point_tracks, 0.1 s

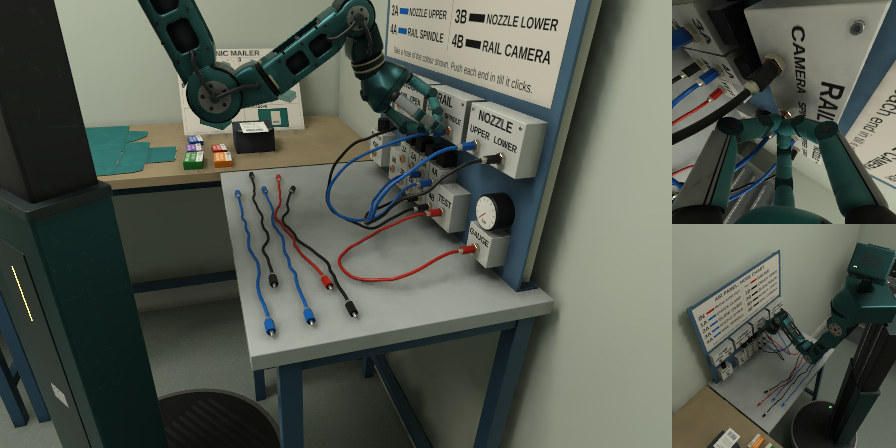R 186 -183 824, 81 58 8, 40 -45 -80, 0, tips 0 -11 149, 0 0 145, -10 6 151. Base. Camera 444, 2 -89 -46
0: (383.7, 84.1, 0.814)
1: (432.7, 127.1, 0.832)
2: (439.0, 120.3, 0.816)
3: (0.000, -0.011, 0.149)
4: (0.000, 0.000, 0.145)
5: (-0.010, 0.006, 0.151)
base: (0.000, 0.000, 0.000)

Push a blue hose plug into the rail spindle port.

0: (388.3, 84.2, 0.817)
1: (433.2, 131.0, 0.845)
2: (447.9, 115.3, 0.808)
3: (0.000, 0.014, 0.133)
4: (-0.022, -0.013, 0.124)
5: (0.023, -0.013, 0.121)
